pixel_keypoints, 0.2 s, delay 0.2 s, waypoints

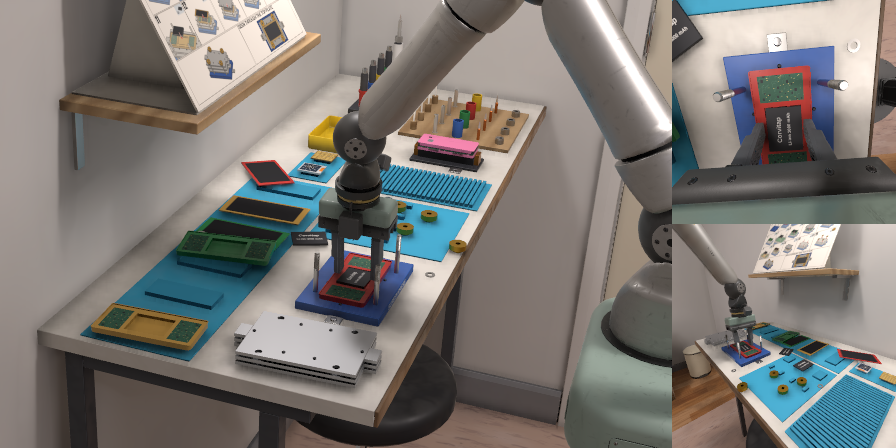R 33 67 1729, -1 86 52, 94 18 -28, 48. Camera 839, 5 -90 -43

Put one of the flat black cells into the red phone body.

R521460499499554499541565499
